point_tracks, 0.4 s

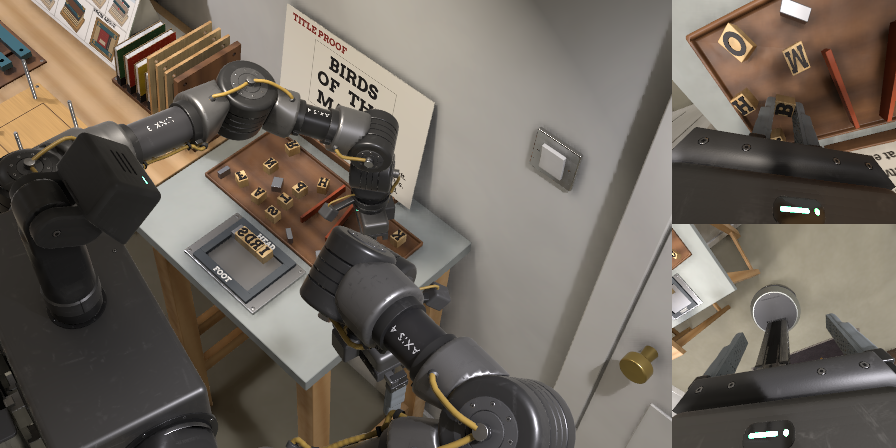R 39 186 1235, -1 61 79, 51 68 -52, 110. L 60 33 1841, -1 61 79, -20 -78 60, 25. Camera 2347, 1 -61 -79
0: (369.6, 318.1, 1.141)
1: (339.5, 330.6, 1.269)
2: (393.2, 407.7, 1.202)
10: (369.0, 200.9, 1.746)
11: (363.9, 231.2, 1.855)
12: (369.0, 249.8, 1.828)

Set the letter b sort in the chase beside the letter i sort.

0: (369.4, 318.2, 1.141)
1: (339.4, 330.6, 1.269)
2: (392.9, 407.8, 1.201)
10: (369.1, 199.1, 1.743)
11: (365.4, 234.7, 1.843)
12: (367.6, 243.0, 1.831)
